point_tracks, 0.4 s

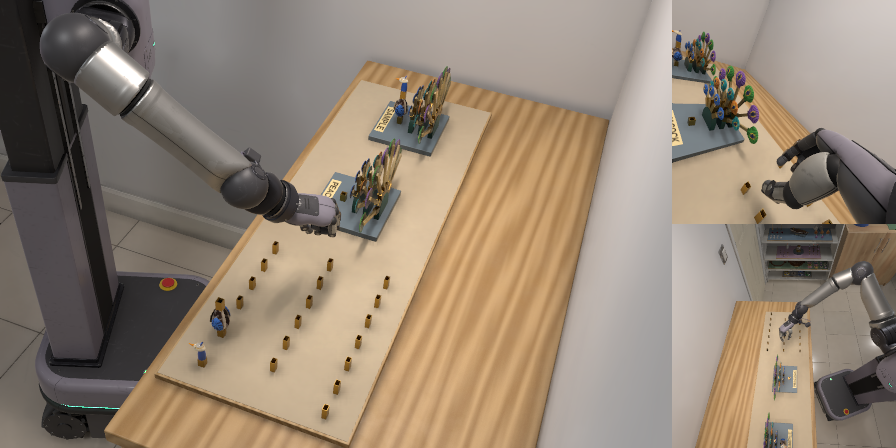R -26 6 1318, 7 47 88, 100 -9 -3, 13, tips 12 21 105, 13 57 105, 6 36 62, -9 34 55. Base. Camera 1015, 6 -74 -67
0: (312.6, 189.8, 1.212)
1: (309.4, 227.4, 1.318)
2: (329.4, 225.6, 1.317)
3: (0.012, 0.021, 0.105)
4: (0.013, 0.057, 0.105)
5: (0.006, 0.036, 0.062)
6: (-0.009, 0.034, 0.055)
base: (0.000, 0.000, 0.000)

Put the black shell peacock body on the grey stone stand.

0: (285.6, 186.7, 1.186)
1: (284.6, 236.6, 1.280)
2: (304.2, 230.0, 1.285)
6: (-0.009, 0.034, 0.054)
